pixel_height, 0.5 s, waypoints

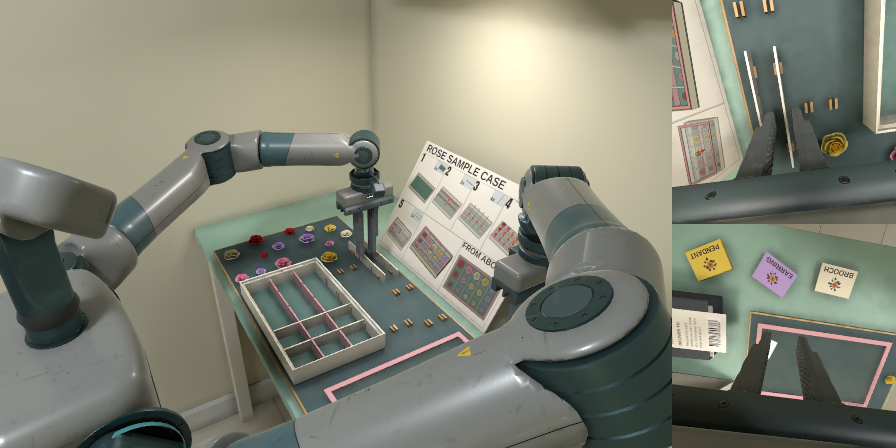R 264 554 583, 0 100 0, -89 0 -46, 34. L 42 666 1057, 0 100 0, -89 0 -45, 22. Base. Camera 727, -2 49 87, 100 5 0

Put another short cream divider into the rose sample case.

R525344173500500500500 L365257033500500500500 B500500500
